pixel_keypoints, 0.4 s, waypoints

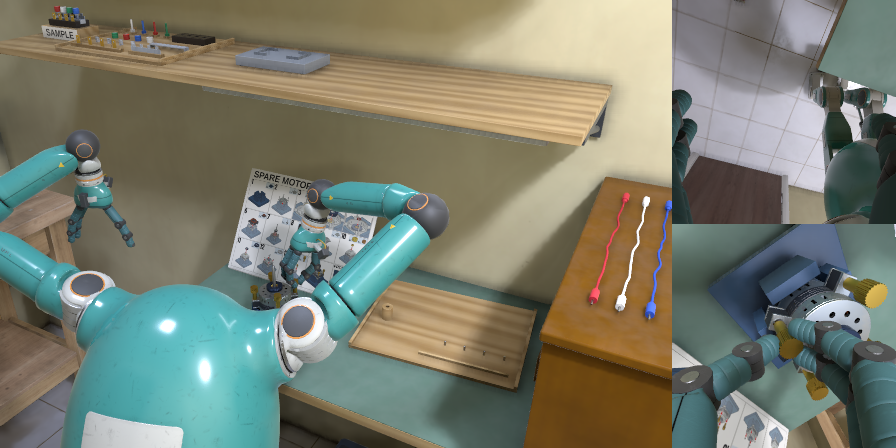R -97 138 1538, -28 88 39, -79 2 -61, 6, tips 0 -11 143, 12 11 147, -12 13 147. L -562 34 1497, 0 89 46, 98 10 -20, 126, tips 0 75 145, 12 -74 147, -12 -74 147. Camera 1815, 0 -89 -46

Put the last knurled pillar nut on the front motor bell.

R473519500463582497456581502t500509497i500491497m500488495 L257452500
